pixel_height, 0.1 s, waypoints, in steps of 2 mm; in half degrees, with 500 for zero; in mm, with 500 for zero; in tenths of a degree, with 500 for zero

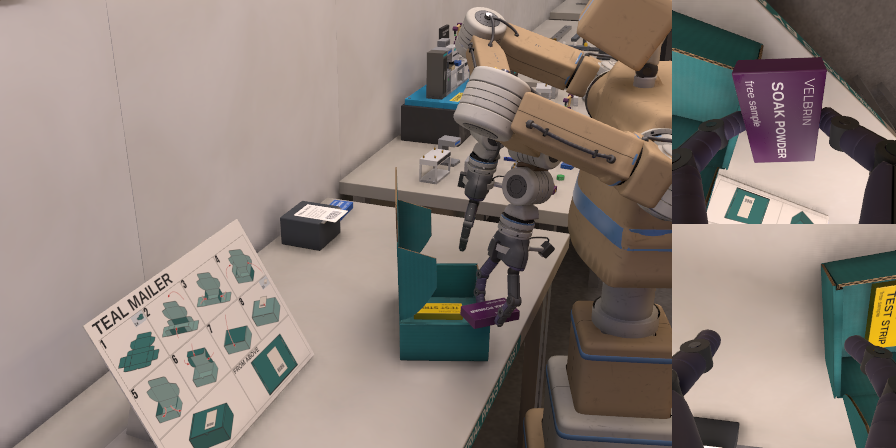R 260 731 1602, -16 99 6, -27 2 -96, 96, tips 0 -57 147, 0 55 148. L 256 734 1275, -24 97 -8, 33 0 -94, 49, tips 0 32 146, 0 -34 146. Base. Camera 1662, -1 40 92, 100 3 0

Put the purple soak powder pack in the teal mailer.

R461217465503511506530t500483499i500519498 L470294462500511500486t500489498i500516497 B500500500
